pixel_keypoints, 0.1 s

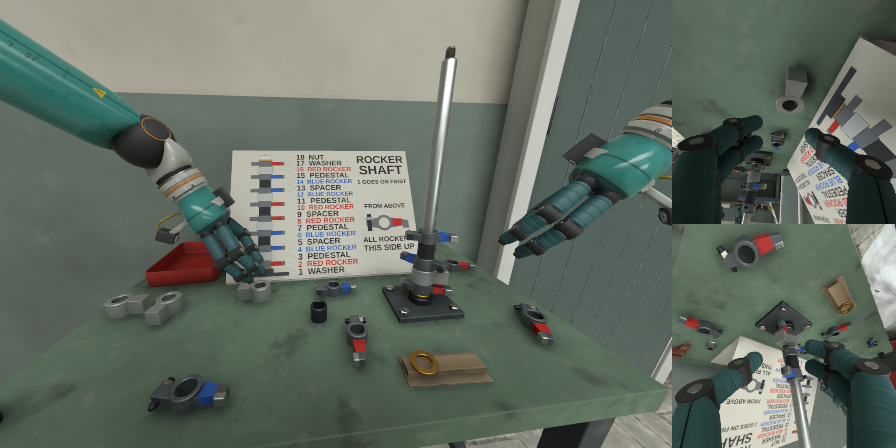R 251 18 310, -54 68 49, -56 14 -82, 43, tips 0 -31 146, 12 29 146, -12 29 146. L -143 69 392, 52 78 34, -21 -26 94, 43, tips 0 30 145, 12 -30 147, -12 -29 146. Base. Head -6 17. Camera 251, 0 -96 -29

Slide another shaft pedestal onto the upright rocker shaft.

R779414500677512506681526494t500499500i500500500 L361481507413551507406574508t500500500i500500500m500500500
